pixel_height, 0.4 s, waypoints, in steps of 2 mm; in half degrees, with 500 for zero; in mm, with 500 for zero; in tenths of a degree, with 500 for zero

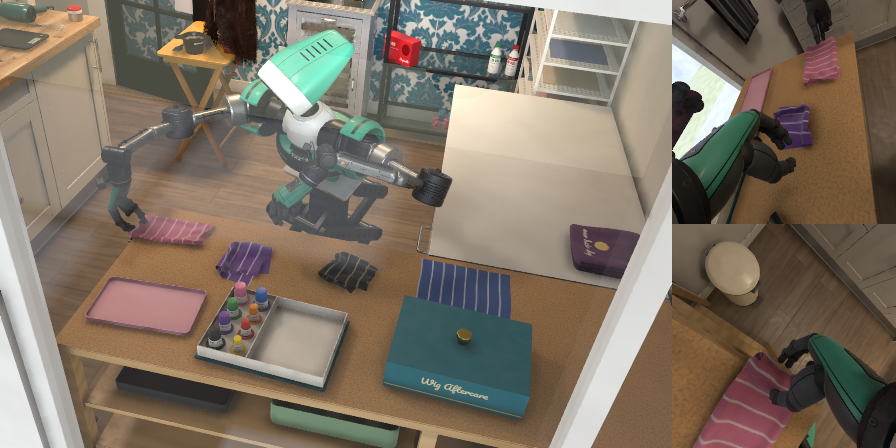R -514 1185 1567, 62 77 -14, -76 64 16, 42, tips 15 18 125, 24 76 126, 6 75 125, -10 41 65, -22 40 58. L -68 1073 1479, 0 100 1, 93 0 37, 19, tips 15 -30 124, 23 -63 125, 6 -64 125, -10 -40 66, -21 -39 59. Base. Camera 1993, 4 59 81, 100 -7 0

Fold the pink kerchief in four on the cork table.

R142224405500500499500t500500500i500500499m500500500r500500501l501499502 L285218460500500500501t500500500i500499500m500500500r500500500l501500500 B500500500
